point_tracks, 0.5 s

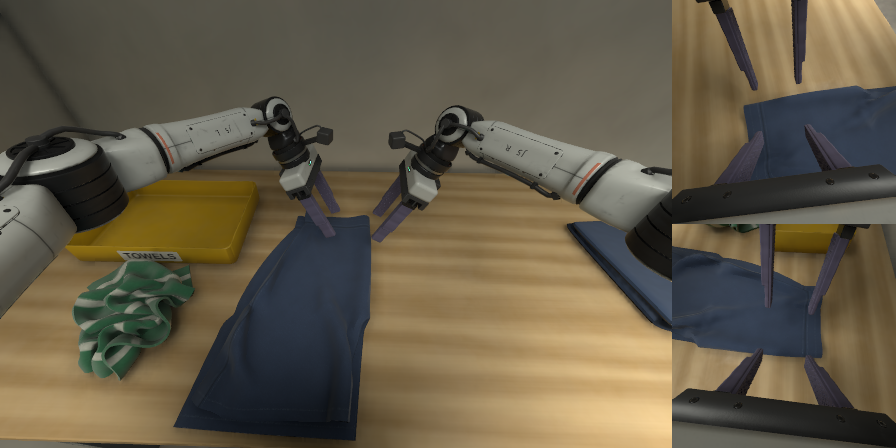R 101 -2 615, -42 63 66, 13 -67 73, 76. L -11 -11 625, 42 71 57, -13 67 -73, 76. Base. Head 6 45. Camera 1314, 0 -71 -70
0: (409.0, 185.1, 0.536)
1: (377.7, 236.7, 0.580)
2: (378.2, 209.0, 0.650)
10: (306.3, 177.7, 0.557)
11: (327.4, 232.3, 0.590)
12: (333.3, 205.9, 0.660)
base: (0.000, 0.000, 0.000)
head: (0.098, 0.781)

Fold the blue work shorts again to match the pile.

0: (409.1, 185.1, 0.536)
1: (377.8, 236.6, 0.580)
2: (378.4, 208.9, 0.650)
10: (306.2, 177.8, 0.557)
11: (327.2, 232.3, 0.590)
12: (333.1, 205.8, 0.660)
base: (0.017, 0.000, 0.028)
